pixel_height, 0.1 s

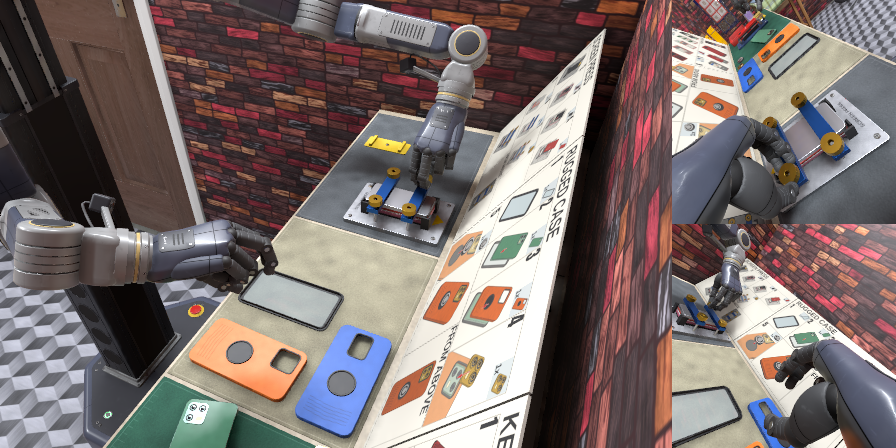R -131 493 468, 51 85 15, 81 -53 24, 37, tips 15 20 125, 24 73 125, 6 73 125, -10 40 66, -21 39 59. L 152 566 782, 0 100 0, 49 0 87, 17, tips 14 -30 124, 24 -63 125, 5 -62 125, -10 -43 56, -22 -42 51. Base. Camera 635, -2 66 75, 100 3 0

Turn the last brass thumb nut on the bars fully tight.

R249273143500500500499t500500500r500501500l500500500 L425175069500456499501t500502500i500498500m500498500r499500500l501501501 B500500500
